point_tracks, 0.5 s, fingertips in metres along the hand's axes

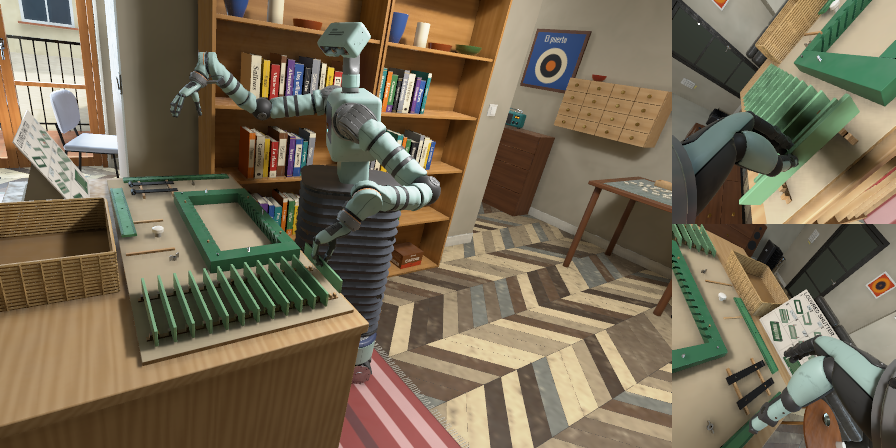R -540 -403 1461, -13 90 41, -61 25 -75, 81, tips 13 -10 103, 18 89 104, 3 90 105. L -36 98 1053, -14 91 40, 86 -10 51, 1, tips 13 -32 104, 19 -46 106, 6 -46 105. Base. Camera 600, 13 -90 -40
0: (186.5, 78.3, 1.413)
1: (199.0, 112.2, 1.499)
2: (174.6, 113.4, 1.423)
3 thumb: (0.013, -0.010, 0.103)
4 index: (0.018, 0.089, 0.104)
5 middle: (0.003, 0.090, 0.105)
10: (327.3, 218.8, 1.005)
11: (325.0, 259.7, 1.059)
12: (318.0, 260.8, 1.048)
13 thumb: (0.013, -0.032, 0.104)
14 index: (0.019, -0.046, 0.106)
15 middle: (0.006, -0.046, 0.105)
base: (0.000, 0.000, 0.000)

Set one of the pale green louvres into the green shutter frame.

0: (186.4, 78.4, 1.412)
1: (198.9, 112.3, 1.499)
2: (174.5, 113.5, 1.423)
10: (291.1, 194.6, 0.993)
11: (290.8, 237.6, 1.044)
12: (283.2, 237.7, 1.038)
13 thumb: (0.014, -0.046, 0.099)
14 index: (0.018, -0.038, 0.103)
15 middle: (0.005, -0.039, 0.102)
